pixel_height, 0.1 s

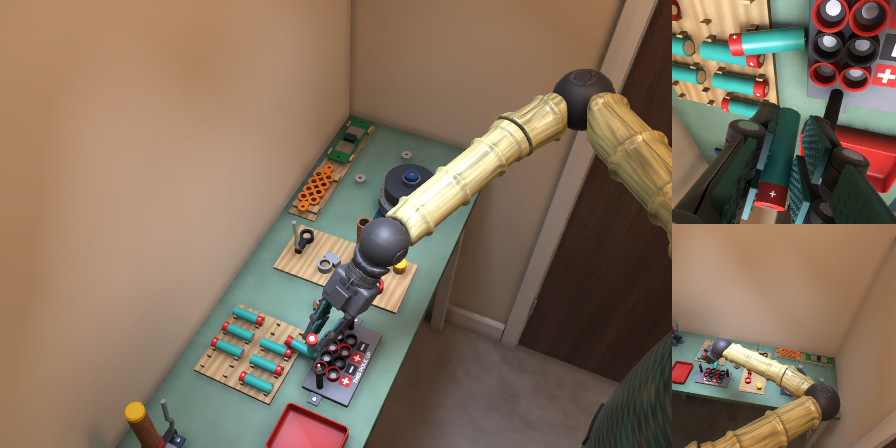R -34 1067 637, -49 81 -31, 72 18 -67, 20. Base. Camera 1195, 0 76 65, 100 0 0

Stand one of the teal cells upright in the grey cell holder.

R323334125494505500491 B500500500
